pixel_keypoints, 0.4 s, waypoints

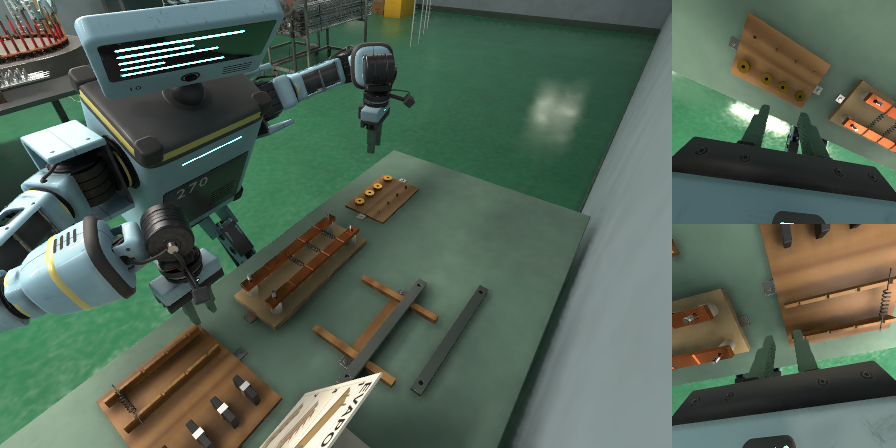R -258 171 692, 2 76 65, -62 52 -58, 26. L 109 -226 1021, 2 76 65, -40 60 -70, 40. Base. Camera 674, -2 -76 -65

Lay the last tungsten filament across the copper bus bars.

R260659361305703380279733374 L539320500
